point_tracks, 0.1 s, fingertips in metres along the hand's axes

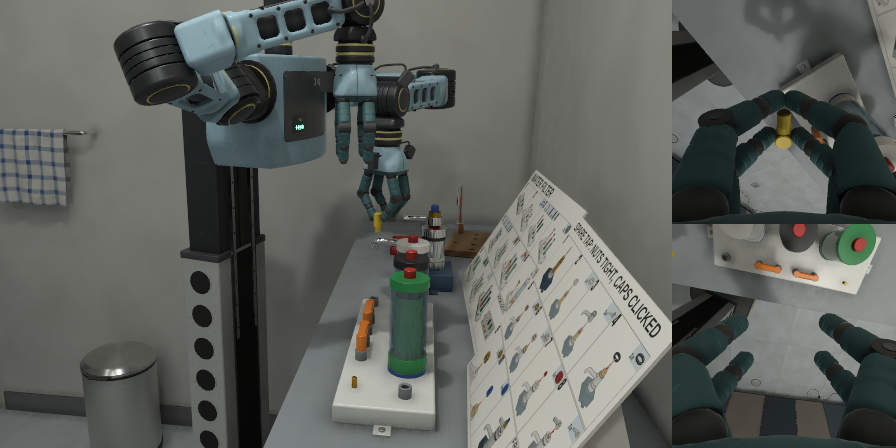R 28 -115 929, -1 97 24, 6 24 -97, 56, tips 19 -36 131, 19 36 131, -19 36 131, -19 -36 131. L 97 -23 1169, 0 97 26, 75 17 -64, 0, tips 18 7 131, 19 -6 130, -19 -14 131, -19 14 131. Base. Camera 464, 0 -97 -24
0: (353.9, 72.3, 0.900)
1: (350.8, 147.7, 0.966)
2: (354.9, 153.7, 0.893)
3 thumb: (0.019, -0.036, 0.131)
4 index: (0.019, 0.036, 0.131)
5 middle: (-0.019, 0.036, 0.131)
6 ring: (-0.019, -0.036, 0.131)
10: (385.2, 151.1, 1.138)
11: (387.6, 212.0, 1.162)
12: (379.6, 210.4, 1.175)
13 thumb: (0.018, 0.007, 0.131)
14 index: (0.019, -0.006, 0.130)
15 middle: (-0.019, -0.014, 0.131)
16 ring: (-0.019, 0.014, 0.131)
base: (0.000, 0.000, 0.000)

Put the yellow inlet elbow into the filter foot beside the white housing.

0: (354.0, 72.4, 0.900)
1: (350.8, 147.7, 0.967)
2: (355.0, 153.7, 0.892)
4 index: (0.019, 0.037, 0.131)
6 ring: (-0.019, -0.037, 0.131)
10: (380.6, 167.5, 1.122)
11: (383.7, 228.9, 1.147)
12: (374.6, 227.5, 1.157)
13 thumb: (0.018, 0.006, 0.130)
14 index: (0.019, -0.004, 0.129)
15 middle: (-0.019, -0.010, 0.130)
16 ring: (-0.019, 0.009, 0.129)
